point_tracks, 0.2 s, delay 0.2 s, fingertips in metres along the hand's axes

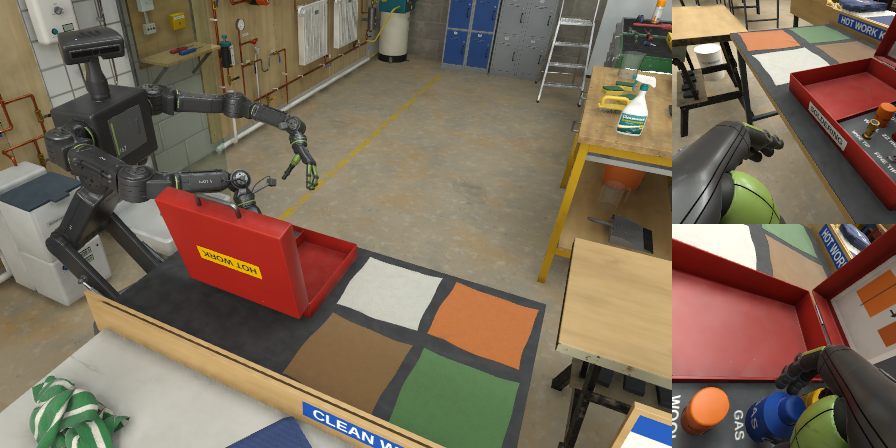R -233 73 1529, 1 82 57, 50 49 -71, 54, tips 15 12 125, 24 81 125, 7 81 125, -10 41 66, -22 39 59. L -146 -159 1788, -36 93 3, -83 -33 45, 96, tips 15 12 123, 21 -106 124, 4 -106 125, -13 -107 122, -28 -104 102. Base. Camera 996, 1 -83 -56
0: (257.8, 214.6, 1.461)
1: (257.3, 239.9, 1.556)
2: (266.4, 252.1, 1.503)
3 thumb: (0.015, 0.012, 0.125)
4 index: (0.024, 0.081, 0.125)
5 middle: (0.007, 0.081, 0.125)
6 ring: (-0.010, 0.041, 0.066)
7 little: (-0.022, 0.039, 0.059)
10: (307.4, 150.1, 1.785)
11: (283.7, 175.8, 1.814)
12: (308.3, 185.0, 1.762)
13 thumb: (0.015, 0.012, 0.123)
14 index: (0.021, -0.106, 0.124)
15 middle: (0.004, -0.106, 0.125)
16 ring: (-0.013, -0.107, 0.122)
17 little: (-0.028, -0.104, 0.102)
base: (0.000, 0.000, 0.000)

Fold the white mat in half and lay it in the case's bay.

0: (257.0, 207.0, 1.444)
1: (256.6, 233.0, 1.539)
2: (265.7, 245.1, 1.487)
4 index: (0.024, 0.082, 0.125)
5 middle: (0.007, 0.082, 0.125)
7 little: (-0.021, 0.039, 0.058)
